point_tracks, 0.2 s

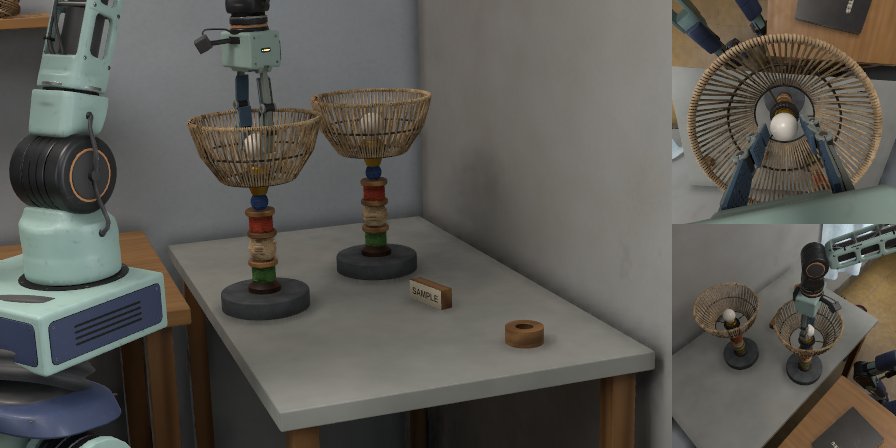R -135 -145 1907, 5 97 23, -59 -16 79, 55. Base. Camera 1350, -4 -97 -24
0: (250.8, 67.2, 1.879)
1: (267.4, 140.2, 1.878)
2: (244.0, 135.7, 1.937)
base: (0.000, 0.000, 0.000)

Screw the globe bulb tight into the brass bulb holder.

0: (250.5, 67.2, 1.879)
1: (267.3, 139.3, 1.887)
2: (243.6, 136.6, 1.928)
